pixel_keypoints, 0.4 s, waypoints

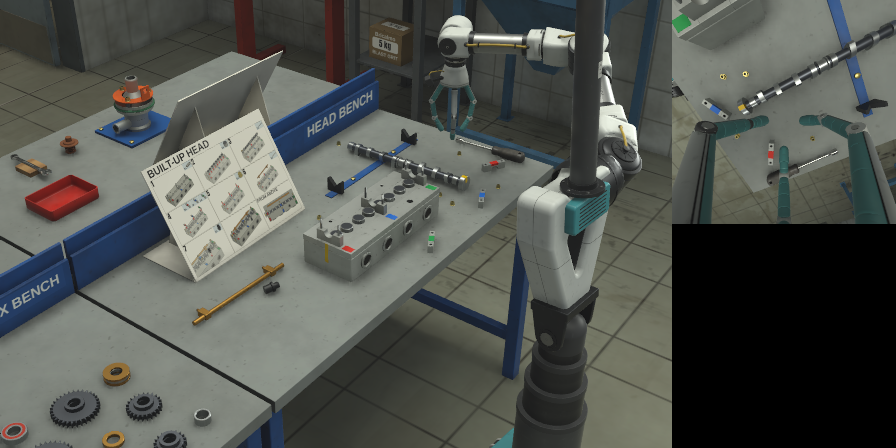R 328 -265 2689, 3 84 54, 7 -54 84, 53, tips 0 -33 199, 28 17 199, -29 17 199. Base. Camera 1388, -2 -84 -54

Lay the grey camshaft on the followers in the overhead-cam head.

R584323516577387518588371514t500500500i500500500m500500500 B500500500
